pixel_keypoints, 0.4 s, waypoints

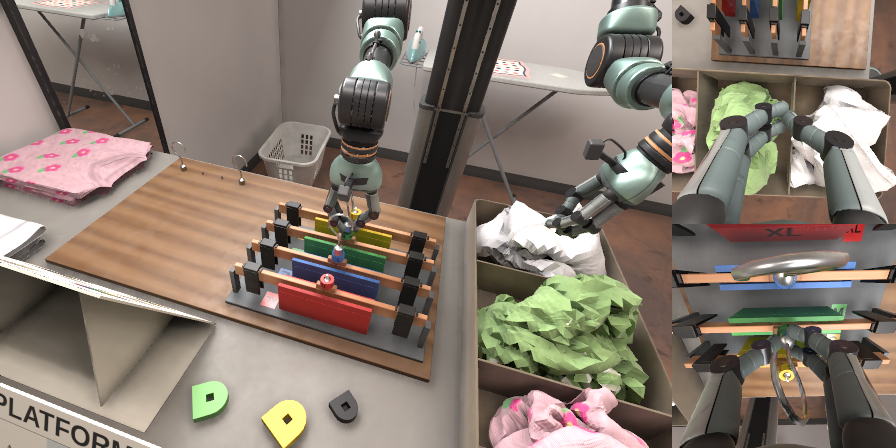R 27 -1 676, -7 76 64, -96 -22 16, 4, tips 0 -10 145, 12 11 146, -12 10 146. L 370 -1 582, -46 60 66, 28 -60 75, 0, tips 0 6 144, 12 -3 146, -12 -3 146. Base. Camera 1397, 6 -76 -64

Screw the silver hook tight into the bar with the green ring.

R518419499514503492510495505t500508497i500492497m500494497 L794423500720492500722503500t500500500i500501500m500501500 B500500500
